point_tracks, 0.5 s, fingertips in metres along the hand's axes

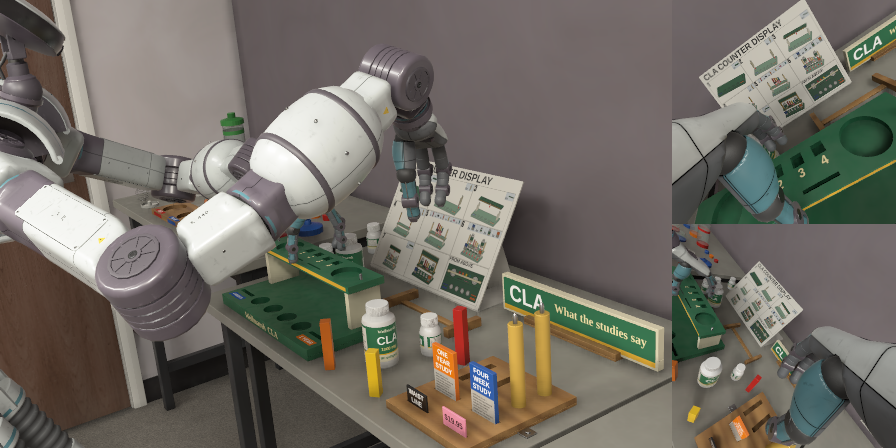R 143 -36 1342, 10 95 30, 46 -31 83, 60, tips 22 16 153, 34 95 155, 9 99 155. L -45 55 1863, 11 95 29, -85 24 -47, 98, tips 22 2 154, 34 -117 155, 9 -117 154. Base. Camera 744, -10 -95 -29
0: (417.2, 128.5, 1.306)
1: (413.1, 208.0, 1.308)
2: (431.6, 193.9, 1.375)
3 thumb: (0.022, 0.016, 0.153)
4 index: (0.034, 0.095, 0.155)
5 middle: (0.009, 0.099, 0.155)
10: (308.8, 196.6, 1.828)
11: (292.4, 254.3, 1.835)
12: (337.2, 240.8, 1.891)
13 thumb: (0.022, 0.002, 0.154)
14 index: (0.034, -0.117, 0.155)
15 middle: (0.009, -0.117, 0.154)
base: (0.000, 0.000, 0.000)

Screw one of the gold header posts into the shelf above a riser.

0: (474.7, 187.1, 1.299)
1: (478.8, 265.1, 1.305)
2: (478.9, 251.9, 1.363)
3 thumb: (0.022, 0.025, 0.153)
4 index: (0.034, 0.088, 0.155)
5 middle: (0.009, 0.089, 0.155)
10: (288.8, 160.8, 1.872)
11: (271.8, 216.6, 1.884)
12: (318.1, 205.6, 1.930)
